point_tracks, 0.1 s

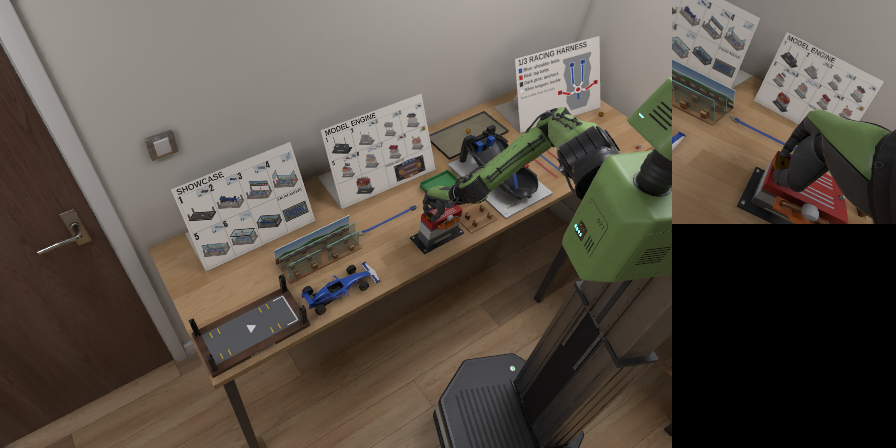R 307 -30 1711, -15 70 70, -51 -66 55, 9, tips 14 30 124, 16 63 125, 6 44 69, -10 41 61. Base. Camera 1447, 0 -64 -77
0: (440.0, 186.2, 1.627)
1: (431.8, 216.5, 1.703)
2: (426.5, 210.8, 1.718)
3: (0.014, 0.030, 0.124)
4: (0.016, 0.063, 0.125)
5: (0.006, 0.044, 0.069)
6: (-0.010, 0.041, 0.061)
base: (0.000, 0.000, 0.000)

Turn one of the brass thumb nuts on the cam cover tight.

0: (441.4, 188.2, 1.622)
1: (429.5, 215.9, 1.705)
2: (428.3, 211.3, 1.717)
3: (0.016, 0.042, 0.120)
4: (0.017, 0.052, 0.122)
5: (0.006, 0.044, 0.066)
6: (-0.010, 0.041, 0.058)
